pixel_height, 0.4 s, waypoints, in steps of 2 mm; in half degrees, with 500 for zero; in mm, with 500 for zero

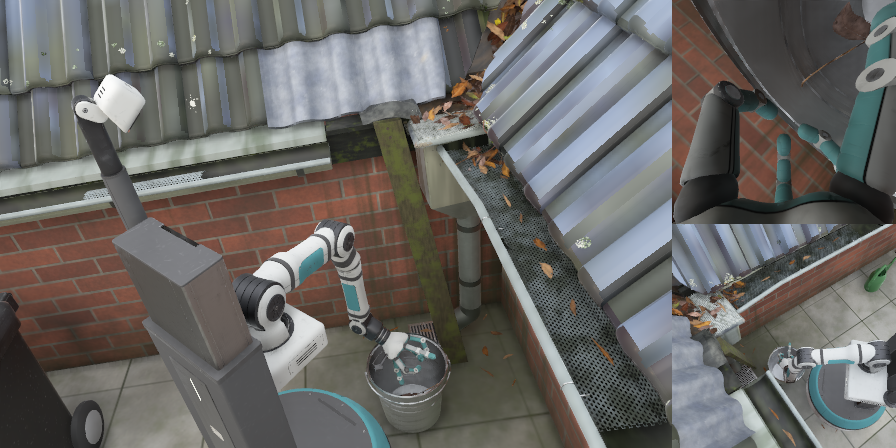R 60 1484 1206, 75 55 -36, 43 0 90, 33, tips 0 -25 133, 111 -36 131, 15 21 133, -14 19 133, -108 -35 134. Camera 1756, -9 58 81, 99 16 0

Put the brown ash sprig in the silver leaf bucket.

R414344178500501500532t500484511i502499499m510514512r490514510l496499496
